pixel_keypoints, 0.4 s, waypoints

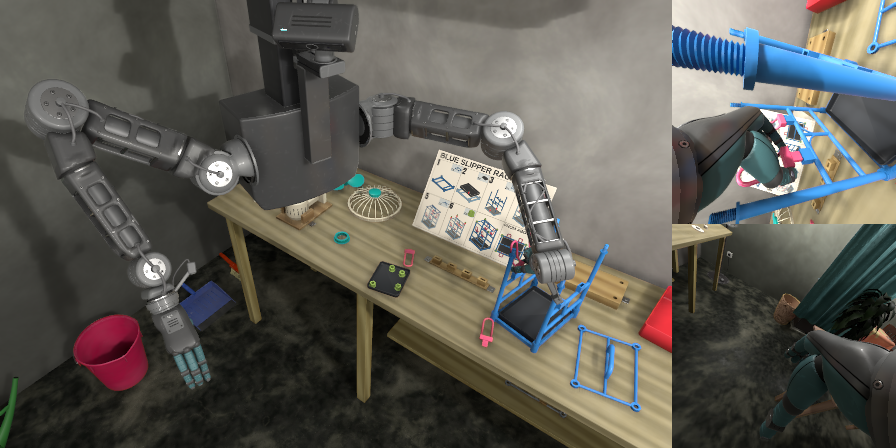R -312 295 967, 3 78 63, 54 52 -66, 96, tips 15 -12 123, 21 106 124, 4 106 125, -13 107 122. L 513 115 1224, -39 24 89, -80 40 -45, 17, tips 16 -25 124, 15 -71 125, 6 -45 63, -10 -43 56. Base. Camera 1078, -3 -78 -63

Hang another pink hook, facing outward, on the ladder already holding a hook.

R345646500 L716549502678562504683558499t502482495i503517495m500500500r500500500 B500500500
